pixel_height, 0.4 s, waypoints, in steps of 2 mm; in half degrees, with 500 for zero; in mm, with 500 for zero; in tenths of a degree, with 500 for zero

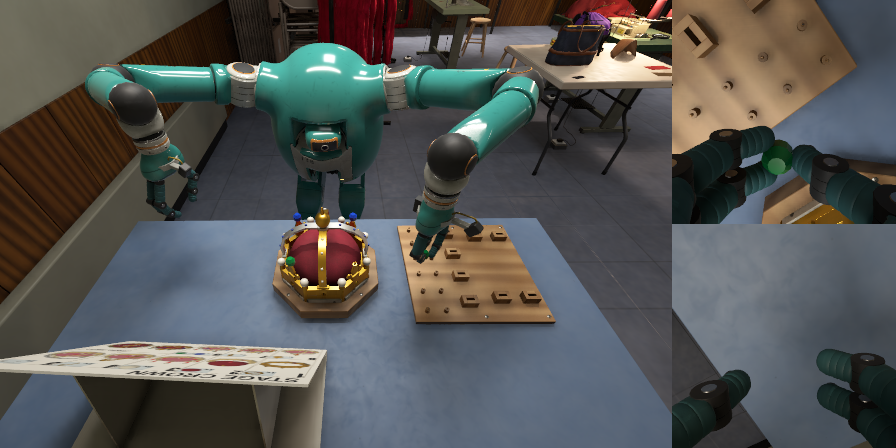R -366 449 539, 0 100 1, -45 1 -89, 40, tips 0 -29 145, 12 28 146, -12 28 146. L 177 489 412, 1 100 1, -65 1 -76, 8, tips 0 13 145, 12 -14 146, -12 -11 146. Base. Camera 1421, -1 70 72, 100 2 0

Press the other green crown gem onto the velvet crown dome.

R181203486500500500501t500500500i500500500m500500500 L376248482500500500492t500494498i500507497m500503499
